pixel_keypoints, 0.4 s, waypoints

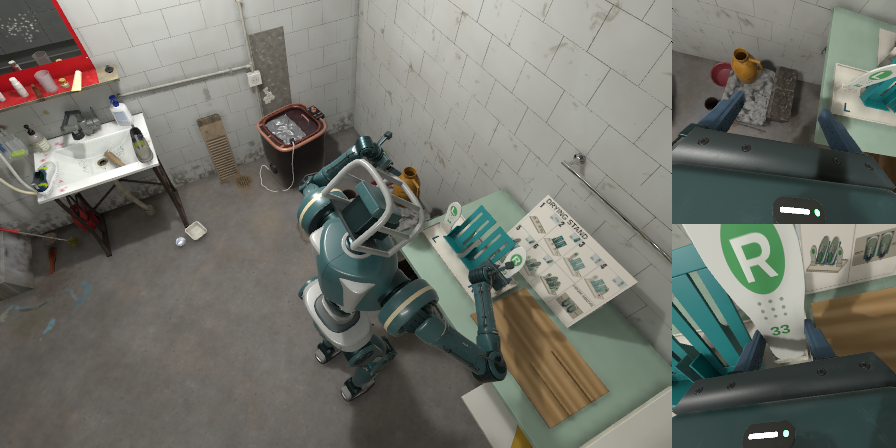R 637 190 1503, 69 4 73, 47 73 -49, 53. L 227 -246 1620, 57 20 80, 44 74 -50, 104. Base. Camera 2292, 0 -56 -83

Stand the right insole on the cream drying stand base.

R651576510659564508669583512 L540395500 B500500500
